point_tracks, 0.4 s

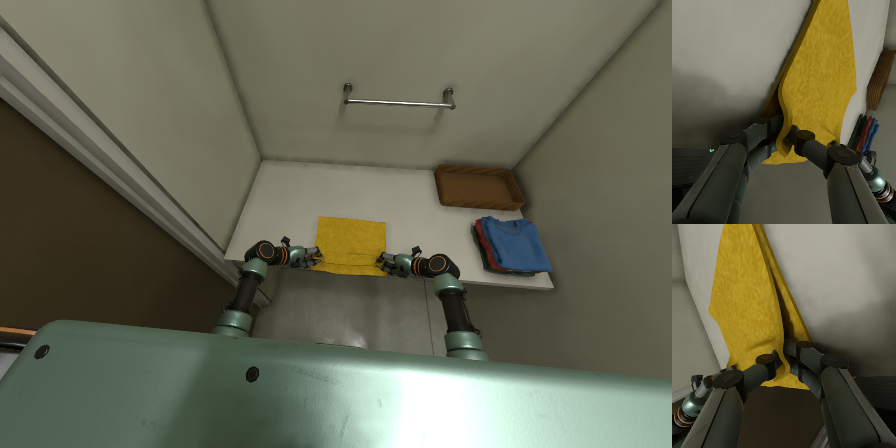R 163 140 823, -60 5 80, 57 73 38, 0, tips 0 -6 145, 12 3 147, -12 5 146. L -68 124 834, 66 14 74, 62 -65 -44, 0, tips 0 9 146, 12 -5 148, -12 -3 145. Base. Head 5 57. Camera 790, 0 -54 -84
0: (407.5, 264.4, 0.728)
1: (378.1, 259.3, 0.820)
2: (380.8, 262.9, 0.827)
3: (0.000, -0.006, 0.145)
4: (0.012, 0.003, 0.147)
5: (-0.012, 0.005, 0.146)
10: (290.7, 255.2, 0.746)
11: (318.3, 254.7, 0.830)
12: (315.1, 257.8, 0.838)
13: (0.000, 0.009, 0.146)
14: (0.012, -0.005, 0.148)
15: (-0.012, -0.003, 0.145)
base: (0.000, 0.000, 0.000)
head: (0.087, 0.995)

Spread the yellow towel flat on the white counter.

0: (407.3, 265.0, 0.730)
1: (378.1, 259.9, 0.822)
2: (380.7, 263.5, 0.829)
3: (0.000, 0.024, 0.125)
4: (0.012, -0.021, 0.133)
5: (-0.012, -0.018, 0.133)
10: (290.8, 255.5, 0.747)
11: (318.4, 255.0, 0.831)
12: (315.2, 258.1, 0.840)
13: (0.000, -0.021, 0.127)
14: (0.012, 0.021, 0.132)
15: (-0.012, 0.018, 0.134)
